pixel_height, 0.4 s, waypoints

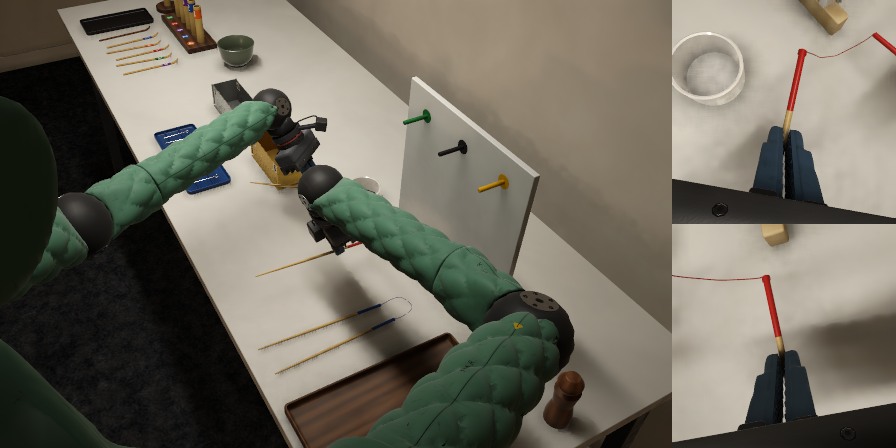R 18 966 1019, 16 95 26, 50 15 -85, 4. L -24 949 1203, 50 85 -20, -38 1 -92, 4. Camera 1044, 1 66 75, 100 -2 0

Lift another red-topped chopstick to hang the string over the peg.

R345242129521456516496 L313176133495498486496
